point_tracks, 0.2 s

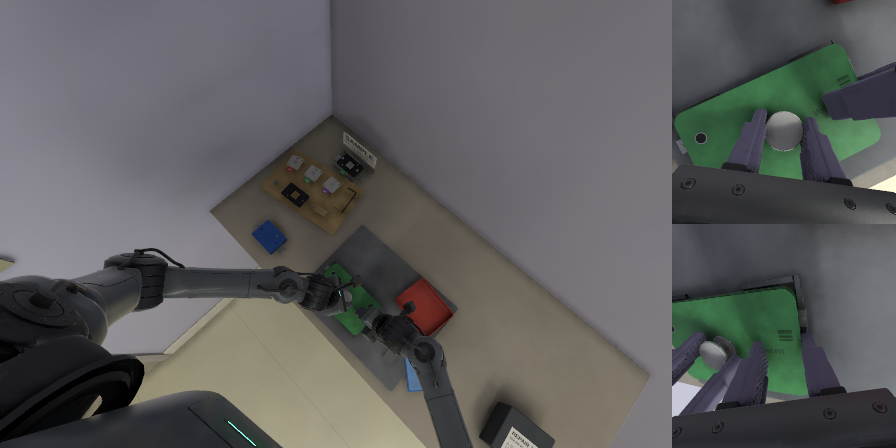R 85 272 917, -28 9 96, 66 74 12, 36. L 28 215 926, 38 25 89, 18 92 -34, 37. Base. Camera 983, 0 -36 -93
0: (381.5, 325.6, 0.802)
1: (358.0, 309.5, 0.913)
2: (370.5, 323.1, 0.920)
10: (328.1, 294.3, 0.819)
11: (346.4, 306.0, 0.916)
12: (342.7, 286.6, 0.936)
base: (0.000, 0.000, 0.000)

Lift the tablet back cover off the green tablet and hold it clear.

0: (383.2, 327.2, 0.799)
1: (359.0, 310.3, 0.909)
2: (370.9, 323.2, 0.917)
10: (326.7, 293.4, 0.820)
11: (345.3, 304.2, 0.917)
12: (342.4, 288.2, 0.934)
